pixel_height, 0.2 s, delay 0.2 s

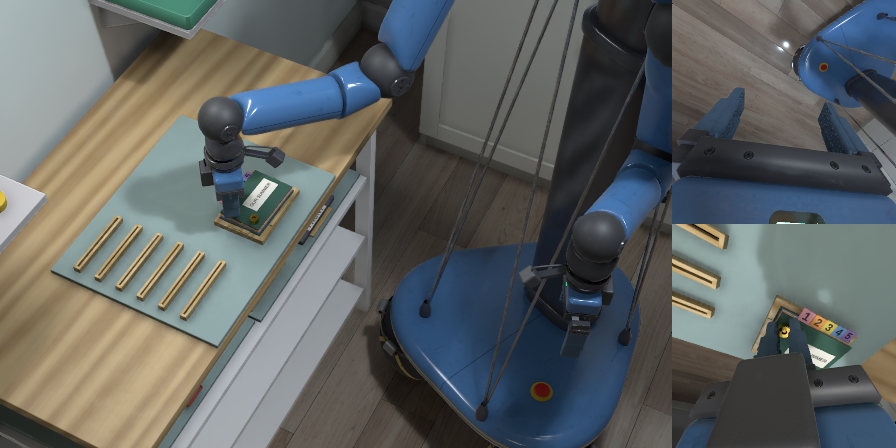R -195 1551 1284, 0 100 0, -17 0 99, 16. L 369 1502 996, -3 100 -1, 11 1 99, 94. Base. Camera 1607, 0 78 62, 100 0 0

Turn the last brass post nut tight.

R230205055500599500494 L569322105 B500500500
